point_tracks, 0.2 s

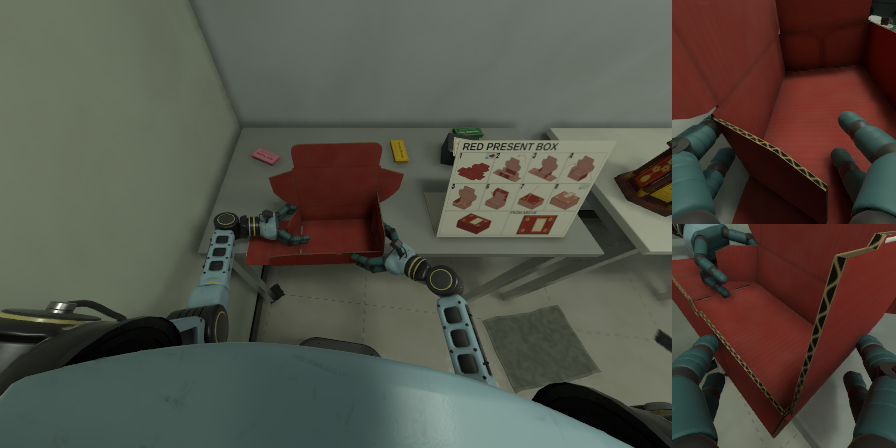R 103 61 654, -63 -32 71, 65 -71 26, 112, tips 19 -62 132, 19 67 130, -19 63 131, -19 -63 131. L -108 1 725, 94 -4 35, 18 91 -37, 88, tips 19 53 131, 19 -52 131, -19 -53 131, -19 52 131. Base. Head 8 58. Camera 1432, 0 -53 -85
0: (405.3, 261.9, 0.569)
1: (356.2, 260.8, 0.637)
2: (383.9, 227.6, 0.671)
3: (0.019, -0.062, 0.132)
4: (0.019, 0.067, 0.130)
5: (-0.019, 0.063, 0.131)
6: (-0.019, -0.063, 0.131)
10: (262.9, 224.9, 0.684)
11: (303.9, 238.9, 0.705)
12: (299.7, 208.4, 0.746)
13: (0.019, 0.053, 0.131)
14: (0.019, -0.052, 0.131)
15: (-0.019, -0.053, 0.131)
16: (-0.019, 0.052, 0.131)
base: (0.000, 0.000, 0.000)
head: (0.141, 1.010)

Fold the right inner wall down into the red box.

0: (403.6, 261.2, 0.569)
1: (356.3, 258.7, 0.640)
2: (381.1, 228.7, 0.670)
3: (0.019, -0.061, 0.132)
4: (0.019, 0.060, 0.132)
5: (-0.019, 0.062, 0.131)
6: (-0.019, -0.062, 0.131)
10: (264.2, 226.7, 0.689)
11: (304.5, 238.3, 0.718)
12: (300.7, 211.6, 0.748)
13: (0.019, 0.052, 0.131)
14: (0.019, -0.046, 0.132)
15: (-0.019, -0.052, 0.131)
16: (-0.019, 0.050, 0.132)
